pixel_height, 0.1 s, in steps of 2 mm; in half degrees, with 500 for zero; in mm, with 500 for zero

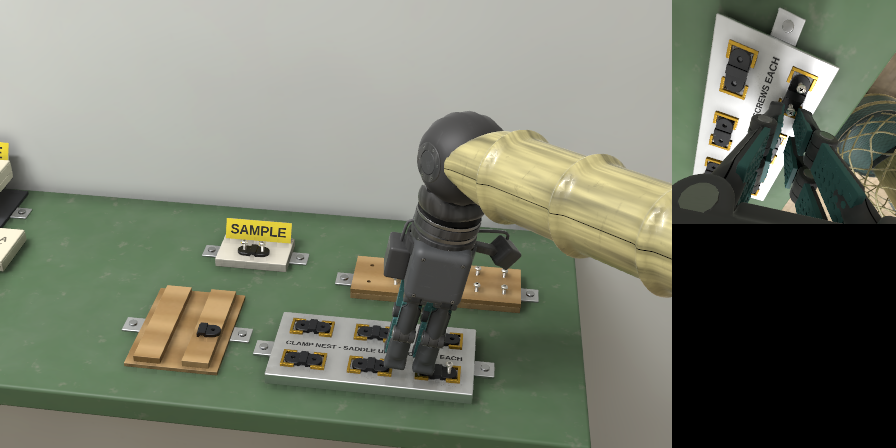R 81 686 833, -17 99 0, -5 -1 -100, 13. Camera 1533, 0 54 84, 100 0 0

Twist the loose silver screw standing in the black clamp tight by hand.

R412353423499447501500
